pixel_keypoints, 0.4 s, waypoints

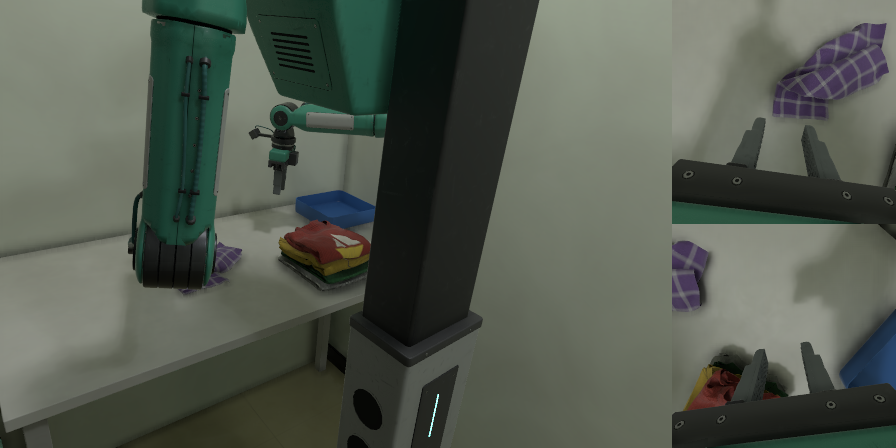R -166 -105 1368, -13 91 38, 16 -36 92, 37. L -339 0 1045, -20 83 52, 80 -16 58, 41. Base. Camera 603, 9 -92 -38

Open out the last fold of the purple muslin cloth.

R446384508441448507445440507 L364433552372497545350504549 B500500500
